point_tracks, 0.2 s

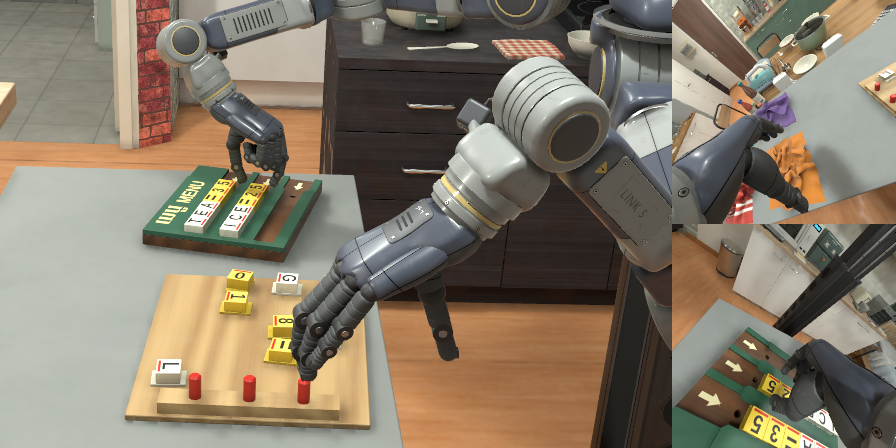R -121 -73 1738, -3 91 41, 98 10 -15, 21, tips 15 22 124, 15 72 125, 7 44 70, -10 41 61, -22 40 56. L 34 102 911, -5 91 41, 99 -1 15, 96, tips 15 12 123, 21 -106 124, 4 -106 125, -13 -107 122, -28 -104 102. Base. Camera 716, 5 -91 -41
0: (257.4, 101.8, 1.689)
1: (244.5, 174.5, 1.741)
2: (270.2, 177.0, 1.735)
3: (0.015, 0.022, 0.124)
4: (0.015, 0.072, 0.125)
5: (0.007, 0.044, 0.070)
6: (-0.010, 0.041, 0.061)
7: (-0.022, 0.040, 0.056)
10: (386.8, 213.7, 0.861)
11: (446.3, 346.2, 0.919)
12: (306.0, 350.6, 0.902)
13: (0.015, 0.012, 0.123)
14: (0.021, -0.106, 0.124)
15: (0.004, -0.106, 0.125)
16: (-0.013, -0.107, 0.122)
17: (-0.028, -0.104, 0.102)
base: (0.000, 0.000, 0.000)

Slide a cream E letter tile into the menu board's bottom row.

0: (260.9, 96.2, 1.660)
1: (247.8, 170.4, 1.712)
2: (273.9, 172.8, 1.706)
4: (0.015, 0.071, 0.125)
5: (0.006, 0.044, 0.072)
6: (-0.010, 0.040, 0.063)
7: (-0.022, 0.040, 0.057)
10: (387.0, 213.8, 0.861)
11: (446.4, 346.2, 0.919)
12: (306.1, 350.6, 0.902)
